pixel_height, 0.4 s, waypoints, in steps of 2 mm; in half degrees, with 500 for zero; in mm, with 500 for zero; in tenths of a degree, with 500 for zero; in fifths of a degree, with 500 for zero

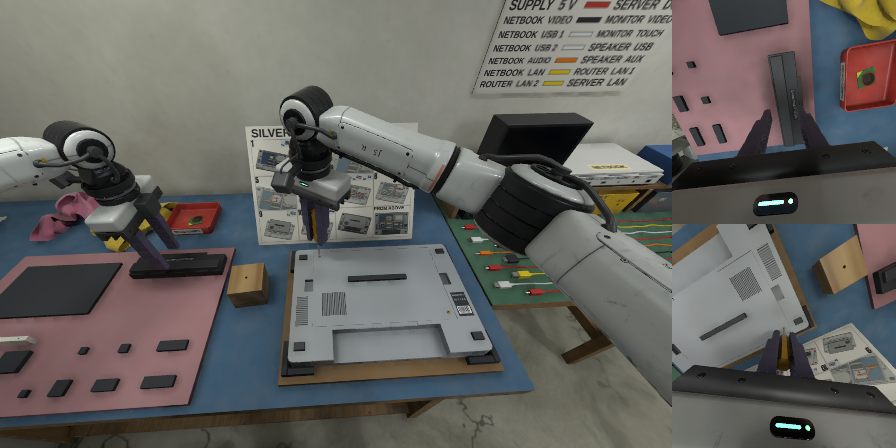R -41 394 357, 0 100 0, -85 0 53, 17. L -377 432 338, 0 100 0, -6 0 100, 46. Base. Head 0 45. Camera 1334, 0 71 71, 100 0 0

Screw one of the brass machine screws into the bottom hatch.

R317235470500391500483 L165253451500500500500 B500500500
